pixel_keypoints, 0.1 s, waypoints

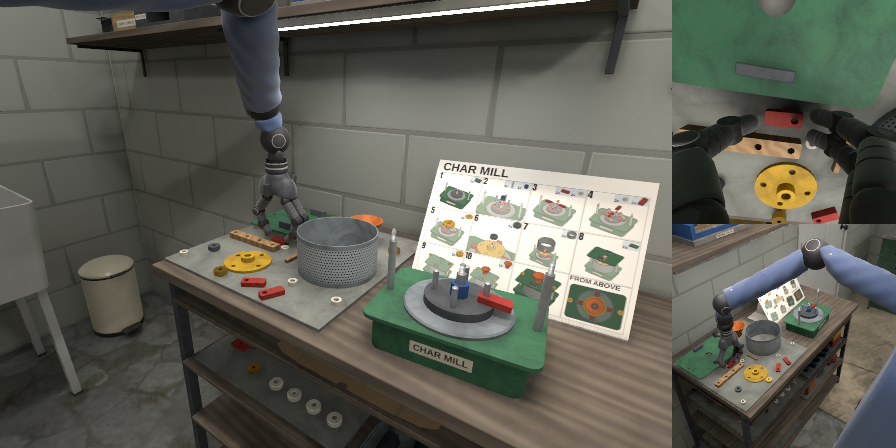R -159 27 1058, -1 93 36, 86 19 -48, 63, tips 0 -44 170, 15 41 169, -15 41 169. Base. Camera 433, 1 -94 -35

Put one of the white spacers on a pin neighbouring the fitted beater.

R441452500434508497453516502t500509493i500492493m500492492 B500500500
